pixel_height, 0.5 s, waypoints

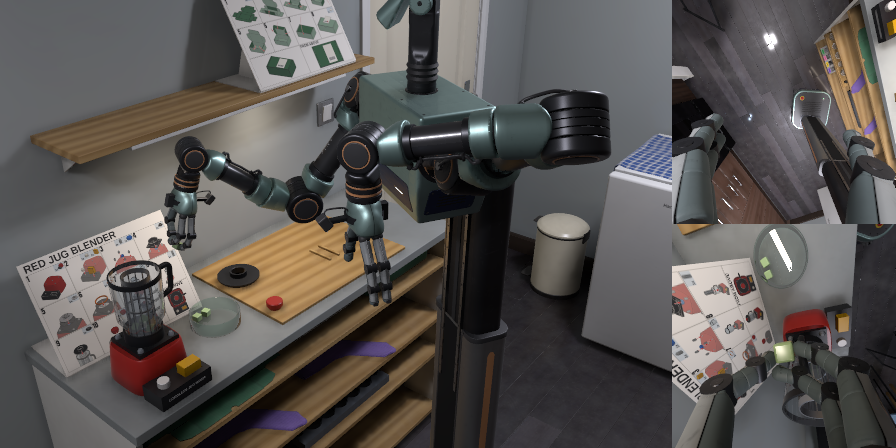R -411 854 1557, -26 96 -8, 62 10 -78, 5, tips 0 -16 146, 12 17 146, -12 -6 136. L 37 652 1064, 0 100 0, -34 0 94, 126, tips 0 75 145, 12 -74 147, -12 -74 147. Base. Camera 1158, -1 46 89, 100 2 0

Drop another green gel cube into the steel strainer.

R140252330493509491495t500503499i500495498m500500500 L363273505500500500500 B500500500
